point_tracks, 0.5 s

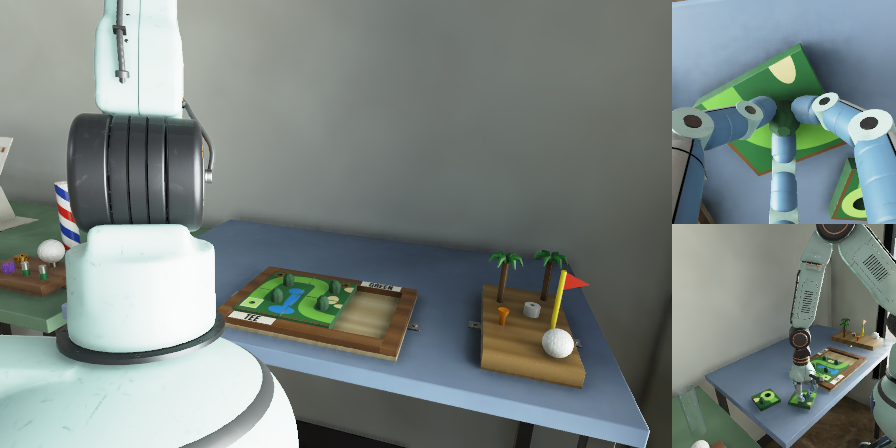R -319 117 862, -4 96 29, -58 -25 77, 14, tips 0 -14 146, 12 7 146, -14 8 146. Base. Camera 410, 4 -96 -29
0: (160.9, 224.2, 0.828)
1: (168.3, 288.6, 0.849)
2: (162.9, 282.1, 0.875)
3: (0.000, -0.014, 0.146)
4: (0.012, 0.007, 0.146)
5: (-0.014, 0.008, 0.146)
base: (0.000, 0.000, 0.000)

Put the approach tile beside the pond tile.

0: (181.6, 203.8, 0.828)
1: (185.6, 267.6, 0.853)
2: (185.0, 263.7, 0.872)
3: (0.000, 0.009, 0.133)
4: (-0.016, -0.010, 0.124)
5: (0.013, -0.008, 0.126)
